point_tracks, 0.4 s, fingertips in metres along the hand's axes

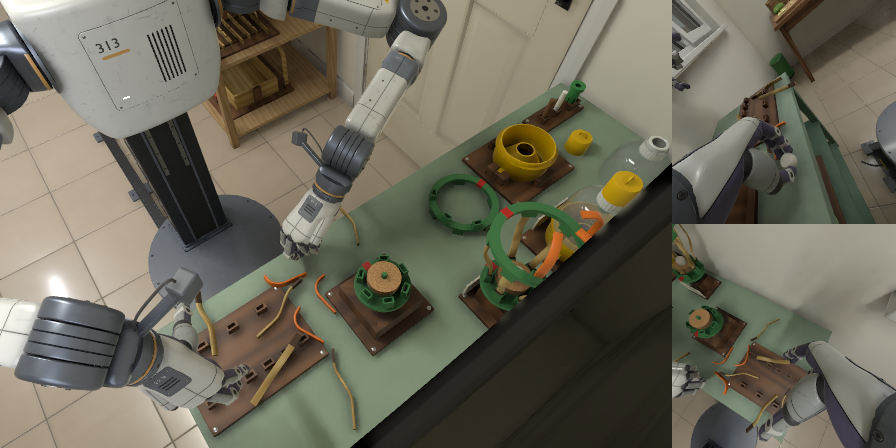R -166 157 610, -4 -12 99, 59 80 12, 96, tips 15 -12 123, 24 105 124, 6 106 125, -10 40 67, -22 39 60. L -64 40 899, -1 55 84, 69 -61 41, 17, tips 16 -31 124, 24 -63 125, 6 -63 125, -10 -41 57, -22 -41 52. Base. Camera 812, 0 -53 -85
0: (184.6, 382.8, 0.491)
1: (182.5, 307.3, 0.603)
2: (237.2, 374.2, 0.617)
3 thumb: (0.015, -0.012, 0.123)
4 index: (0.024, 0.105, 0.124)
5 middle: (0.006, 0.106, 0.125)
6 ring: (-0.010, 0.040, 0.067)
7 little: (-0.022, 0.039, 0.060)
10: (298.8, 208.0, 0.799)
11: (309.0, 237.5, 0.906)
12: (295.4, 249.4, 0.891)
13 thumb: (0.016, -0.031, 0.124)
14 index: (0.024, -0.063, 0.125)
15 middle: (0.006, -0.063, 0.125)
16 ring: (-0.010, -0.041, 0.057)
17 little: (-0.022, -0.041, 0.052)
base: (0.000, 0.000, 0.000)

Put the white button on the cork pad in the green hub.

0: (176.6, 386.4, 0.525)
1: (171.2, 314.3, 0.635)
2: (232.5, 369.2, 0.652)
4 index: (0.023, 0.106, 0.124)
7 little: (-0.021, 0.039, 0.060)
10: (315.3, 206.6, 0.724)
11: (326.7, 243.1, 0.827)
12: (319.0, 251.8, 0.817)
13 thumb: (0.017, -0.047, 0.119)
14 index: (0.022, -0.055, 0.122)
15 middle: (0.006, -0.055, 0.121)
16 ring: (-0.010, -0.042, 0.056)
17 little: (-0.022, -0.042, 0.051)
